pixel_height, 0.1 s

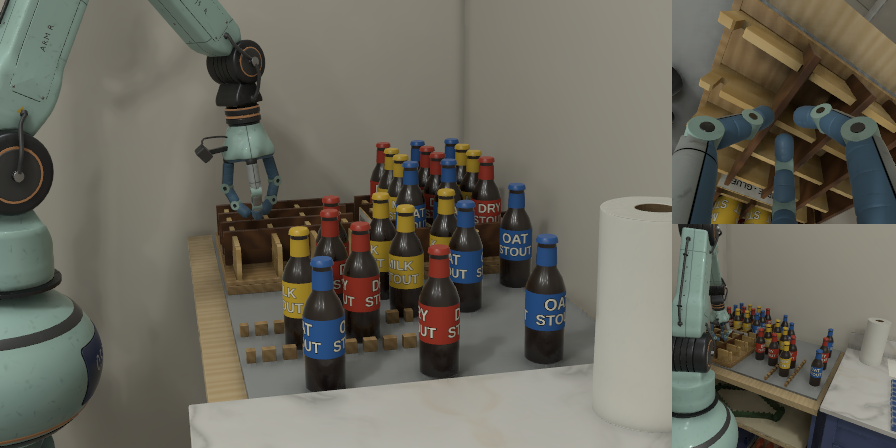R -149 380 1590, 8 100 -1, -20 3 98, 20, tips 0 -19 147, 16 9 146, -15 9 146. Base. Camera 511, -1 25 97, 100 3 0

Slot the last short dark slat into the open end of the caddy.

R255208131500500500501t500500500i500500500m500500500 B500502500
